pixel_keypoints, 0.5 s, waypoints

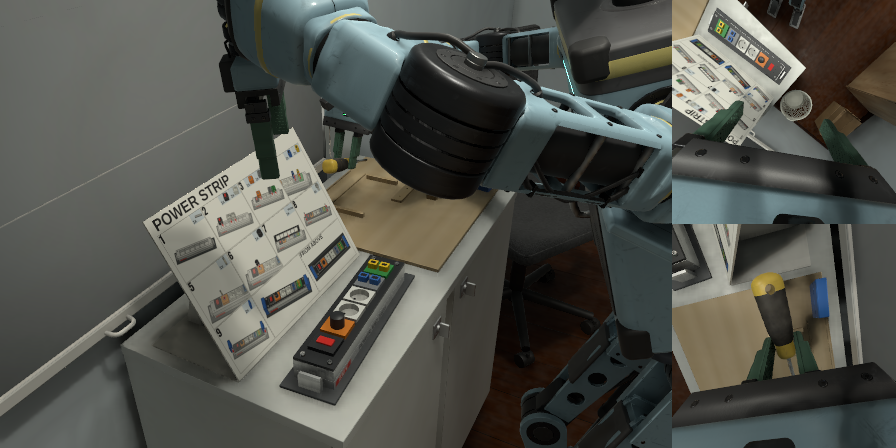R 19 -139 1425, -14 94 31, -87 -27 41, 27. L -74 -96 782, 10 83 55, -3 55 -83, 107. Base. Camera 753, -2 -86 -51

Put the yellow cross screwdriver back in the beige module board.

R507343571508414589501411580 L413219458404409449439342461 B500500500
